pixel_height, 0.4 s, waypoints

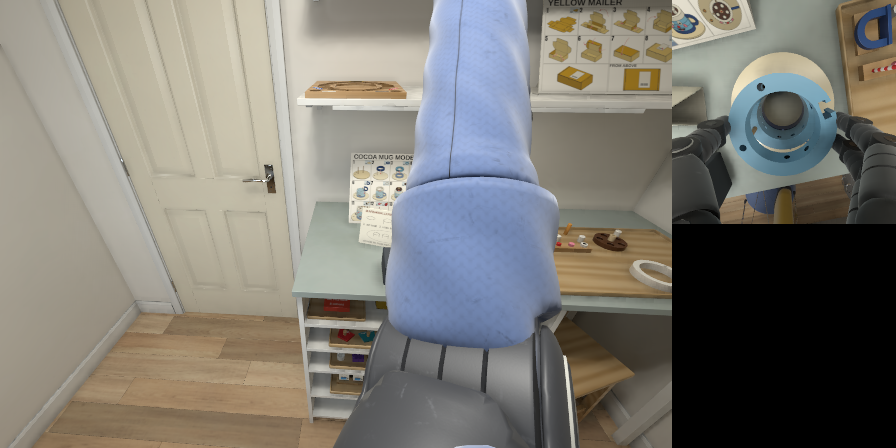R 477 505 848, 4 100 9, 94 -1 -35, 123, tips 0 -76 177, 15 70 178, -15 70 179. Base. Head -60 32. Camera 663, 0 53 85, 100 0 0

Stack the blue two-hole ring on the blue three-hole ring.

R474218149500500500485t500533501i500475501m500474500 B500500500
